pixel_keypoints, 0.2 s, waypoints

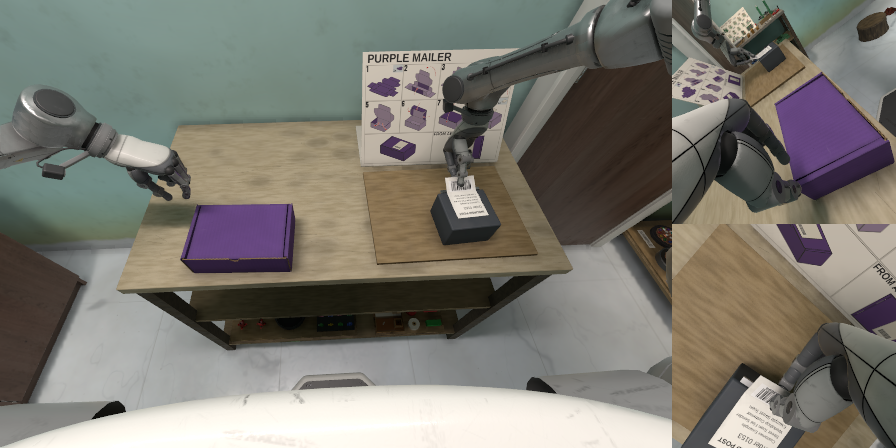R 307 -107 735, 10 99 12, -9 -11 99, 0, tips 17 41 133, 19 53 134, 7 48 68, -11 46 61. L -353 -65 647, 5 55 83, -99 11 -2, 11, tips 15 -31 135, 17 -70 135, 7 -47 80, -11 -44 71. Base. Head -3 56. Camera 1472, 0 -55 -83

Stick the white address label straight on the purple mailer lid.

R624344455629421451623421462t500511496i501492497m500500500r500499501 L308394500335456500346455500t500501499i500500501m500500500r500500500 B501499500 E497496
